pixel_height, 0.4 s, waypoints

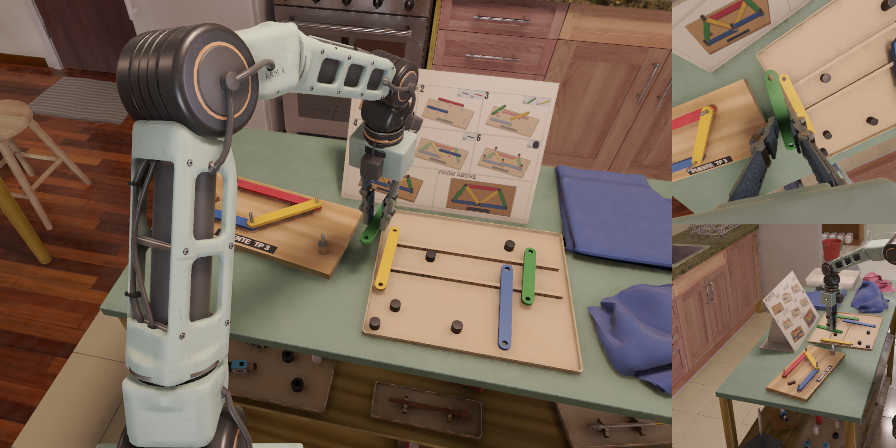R 75 635 628, 0 100 0, 89 0 -47, 20. Base. Camera 748, 0 72 69, 100 0 0

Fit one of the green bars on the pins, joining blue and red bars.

R301194113500520500480 B500500500
